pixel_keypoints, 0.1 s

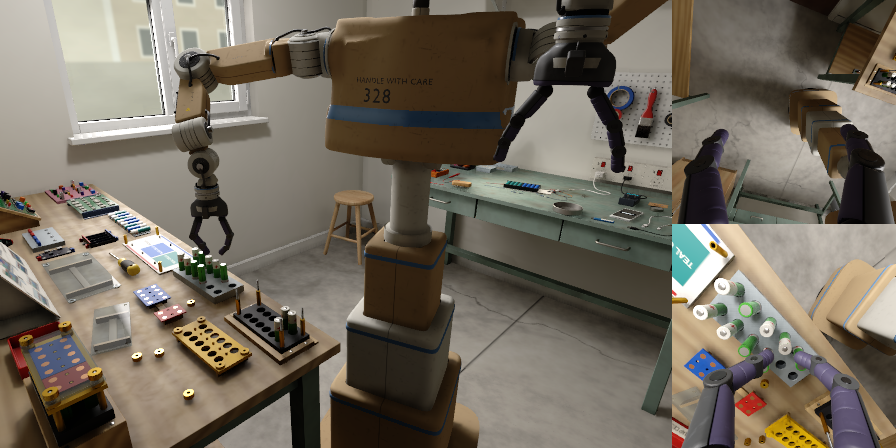R -324 68 1119, 0 93 37, 100 -1 3, 23, tips 0 -20 146, 0 19 146. L 310 -94 591, 0 93 37, -90 -16 40, 126, tips 0 75 146, 0 -74 147. Base. Camera 1371, 0 -93 -36

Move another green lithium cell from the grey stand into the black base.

R373478503369541502388541503t500500500i500500500 L736263499663392499779407499 B500500500
